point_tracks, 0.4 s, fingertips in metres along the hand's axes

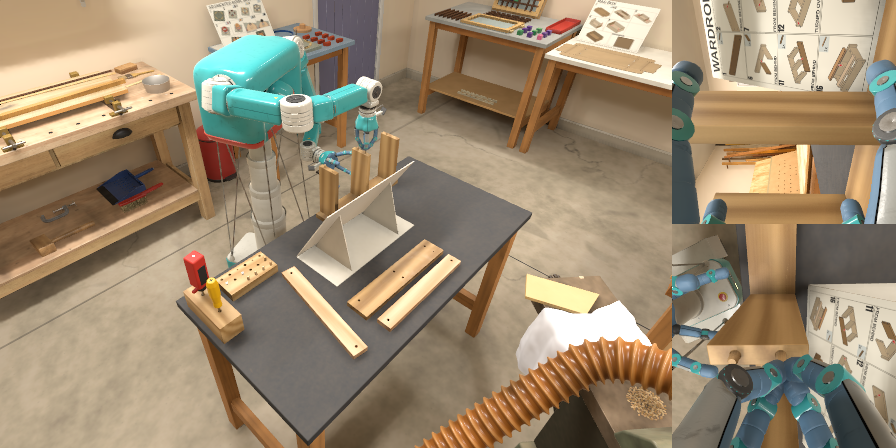R 107 -283 1533, 0 75 66, 1 66 -75, 0, tips 0 -5 123, 7 0 124, 0 7 124, -7 0 125. L 39 -216 1673, 74 43 -52, -47 88 5, 126, tips 0 73 123, 72 0 123, 0 -73 123, -73 0 123. Base. Camera 1033, 1 -76 -65
0: (366.2, 114.4, 1.454)
1: (364.5, 143.5, 1.540)
2: (364.8, 146.4, 1.525)
3 thumb: (0.000, -0.005, 0.123)
4 index: (0.007, 0.000, 0.124)
5 middle: (0.000, 0.007, 0.124)
6 ring: (-0.007, 0.000, 0.125)
10: (323.0, 157.8, 1.735)
11: (336.2, 184.7, 1.676)
12: (353.8, 152.0, 1.669)
13 thumb: (0.000, 0.073, 0.123)
14 index: (0.072, 0.000, 0.123)
15 middle: (0.000, -0.073, 0.123)
16 ring: (-0.073, 0.000, 0.123)
base: (0.000, 0.000, 0.000)

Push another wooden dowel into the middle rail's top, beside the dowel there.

0: (365.8, 121.6, 1.471)
1: (363.9, 150.1, 1.556)
2: (364.2, 153.0, 1.541)
3 thumb: (0.000, 0.018, 0.108)
4 index: (-0.025, 0.000, 0.098)
5 middle: (0.000, -0.025, 0.098)
6 ring: (0.029, 0.000, 0.098)
10: (323.1, 157.9, 1.735)
11: (336.3, 184.8, 1.676)
12: (354.0, 152.1, 1.669)
13 thumb: (0.000, 0.073, 0.124)
14 index: (0.073, 0.000, 0.124)
16 ring: (-0.073, 0.000, 0.124)
